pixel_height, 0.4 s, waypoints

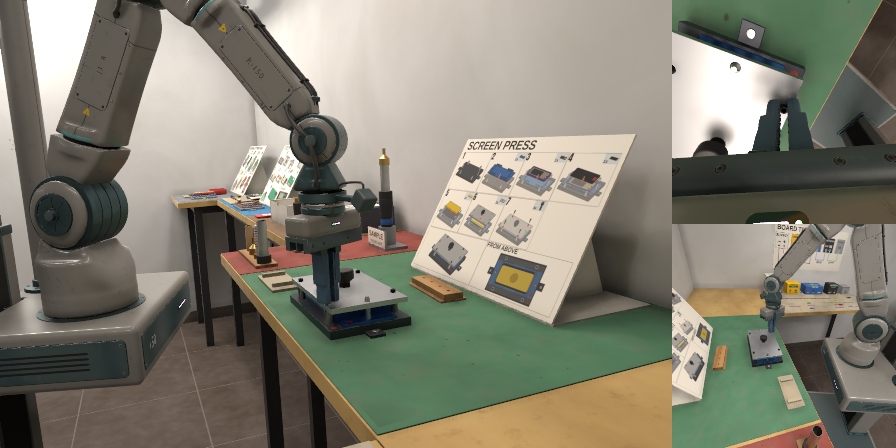R -25 225 769, 0 100 0, -69 0 -72, 7. Base. Camera 283, -1 16 99, 100 6 0

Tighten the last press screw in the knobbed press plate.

R327293058500598500493 B500500500
